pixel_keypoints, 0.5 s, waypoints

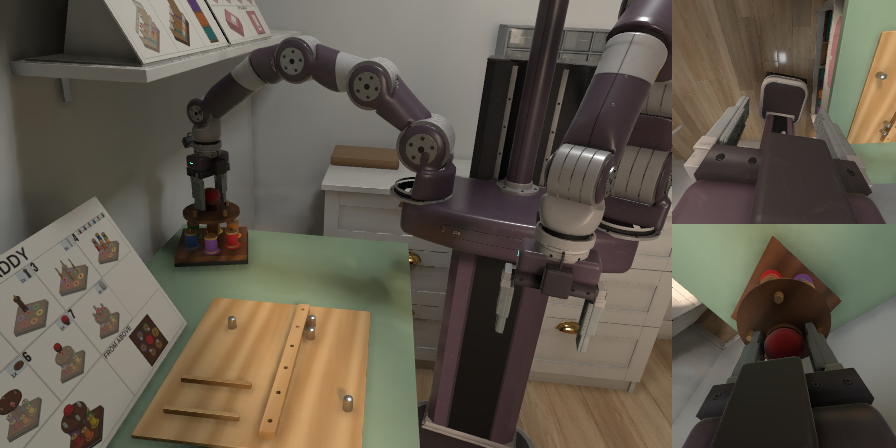R -313 -58 1229, -4 91 41, -56 32 -77, 59. L 281 145 675, -4 91 41, -93 -18 31, 94. Base. Camera 1377, 4 -91 -41

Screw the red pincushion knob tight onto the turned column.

R372395500384459492365469508 L721541499 B500500500
